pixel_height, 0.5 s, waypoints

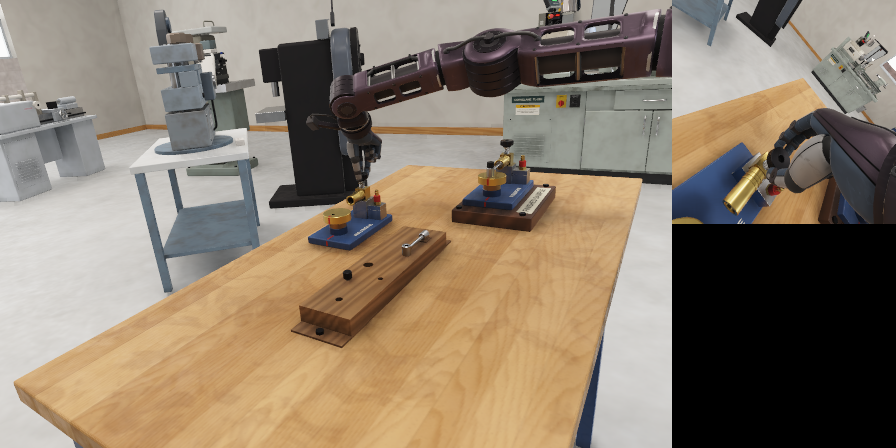R 30 264 1007, 0 100 1, 31 0 95, 21, tips 12 21 104, 20 55 105, 5 55 105, -8 35 48, -18 34 43. Camera 379, -3 35 94, 100 10 0

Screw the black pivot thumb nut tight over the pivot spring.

R360173115500454500508t500497500i500503500m500505501r501499501l500500500
